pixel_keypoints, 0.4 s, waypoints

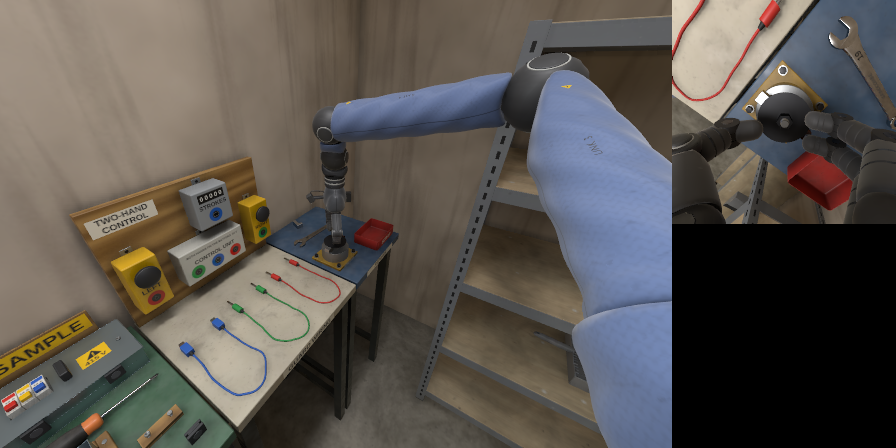R -3 36 876, 0 85 52, -9 -52 85, 46, tips 0 -36 158, 15 33 160, -15 33 160. Base. Head -13 31. Camera 583, 0 -85 -53

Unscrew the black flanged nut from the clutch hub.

R498466499498521505498508495t500502500i500497500m500497500 B500500500 E501499
